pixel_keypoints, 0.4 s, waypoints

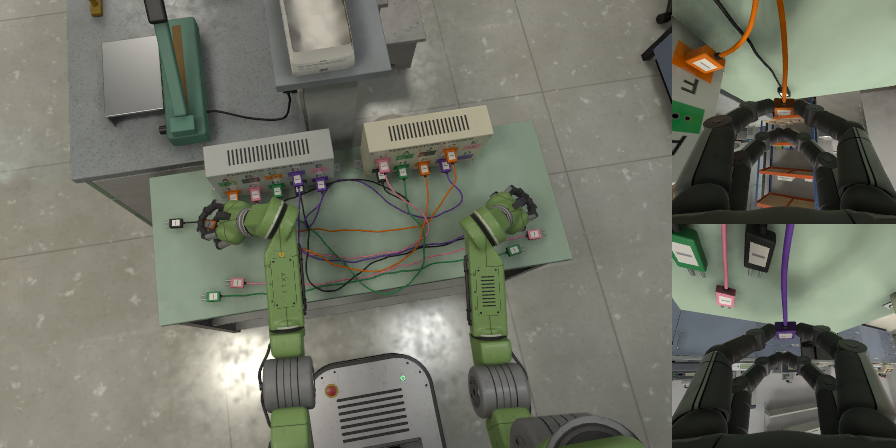R 435 -49 1132, 59 -24 77, -59 -78 20, 18, tips 18 -15 146, 18 19 146, -18 4 146, -18 -7 146. L -291 -2 1100, -71 1 70, -23 94 -25, 18, tips 19 17 146, 18 -17 146, -18 -6 146, -18 5 146. Base. Camera 2014, 0 -25 -97

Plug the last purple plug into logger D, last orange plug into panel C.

R659487499671461505662454501t500511496i500484495m500485492r500515493 L422497463393486475400473471t500488495i500516494m500515493r500485492 B500500500
